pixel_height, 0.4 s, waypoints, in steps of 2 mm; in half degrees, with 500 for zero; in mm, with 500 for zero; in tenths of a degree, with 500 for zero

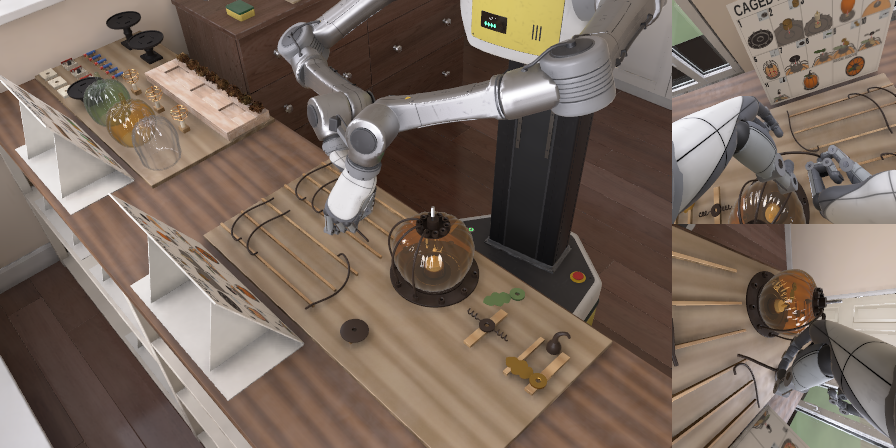R -79 978 1038, -39 76 -51, 89 18 -42, 0, tips 19 44 123, 21 58 124, 7 48 68, -12 46 61. L -66 905 976, 9 88 47, 60 -43 68, 25, tips 15 -22 122, 17 -79 123, 7 -47 80, -11 -43 71. Base. Camera 1903, -7 69 72, 99 10 0

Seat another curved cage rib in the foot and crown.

R345219463t501511495i500489494m500500500r500500500 L348214498501502502498t500497500i500503500m500500499r500500500 B500500500
